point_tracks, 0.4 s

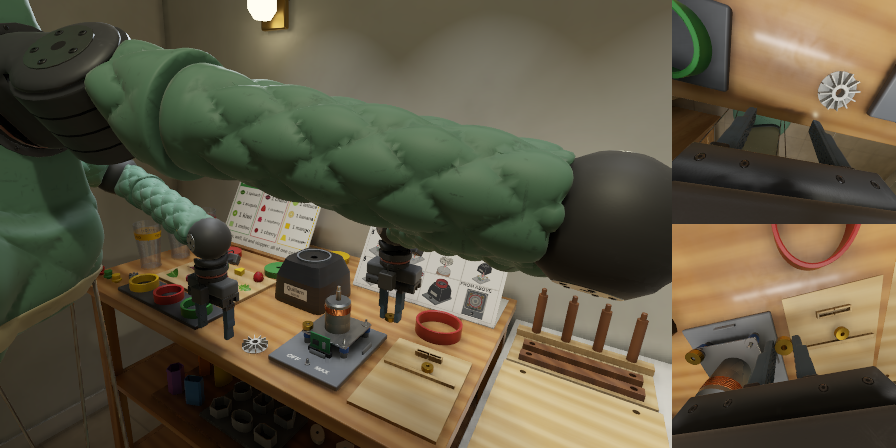R 122 200 865, -3 96 29, 85 17 -50, 23. L -269 230 868, -3 96 28, 84 17 -51, 74. Base. Camera 524, 3 -96 -28
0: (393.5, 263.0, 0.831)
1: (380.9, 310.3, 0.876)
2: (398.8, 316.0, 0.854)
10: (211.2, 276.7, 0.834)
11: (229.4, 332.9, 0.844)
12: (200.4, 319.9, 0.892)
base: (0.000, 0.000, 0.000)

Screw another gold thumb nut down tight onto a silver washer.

0: (369.5, 257.3, 0.856)
1: (358.2, 305.2, 0.893)
2: (374.5, 307.0, 0.888)
10: (211.2, 276.6, 0.835)
11: (229.3, 332.8, 0.845)
12: (200.3, 319.8, 0.892)
